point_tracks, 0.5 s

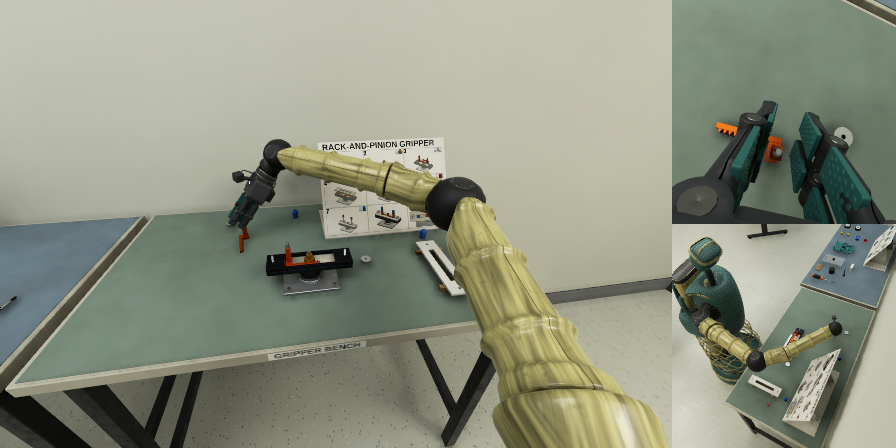R -296 -17 811, -58 78 24, -32 -50 81, 26. Head -14 32. Camera 488, 0 -85 -53
0: (258.0, 185.6, 0.782)
1: (238.1, 221.2, 0.793)
2: (237.7, 214.1, 0.830)
head: (-0.247, 0.556)

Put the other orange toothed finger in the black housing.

0: (258.9, 193.2, 0.794)
1: (239.3, 228.1, 0.805)
2: (238.8, 220.8, 0.841)
